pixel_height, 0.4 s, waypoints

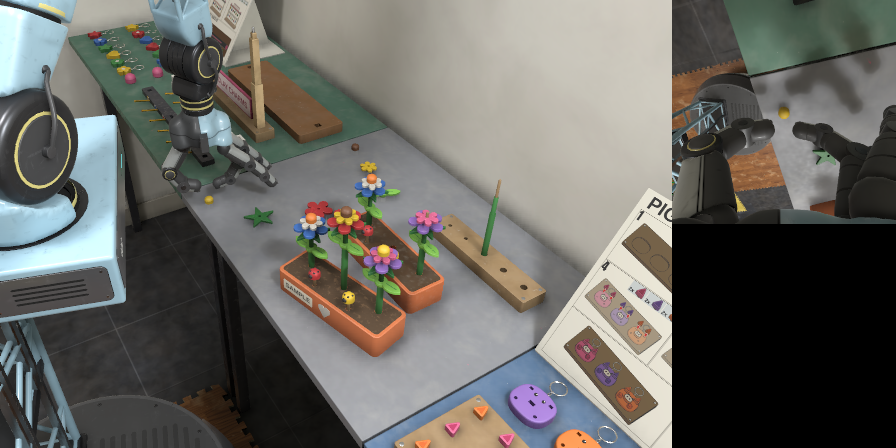R -243 754 1048, 0 100 0, 96 1 29, 21, tips 0 -24 158, 30 125 157, 0 21 160, -30 125 157. Camera 794, 1 63 78, 100 -2 0

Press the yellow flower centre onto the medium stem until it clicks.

R208196013500500500501t500500500i500500500m500500500r500500500
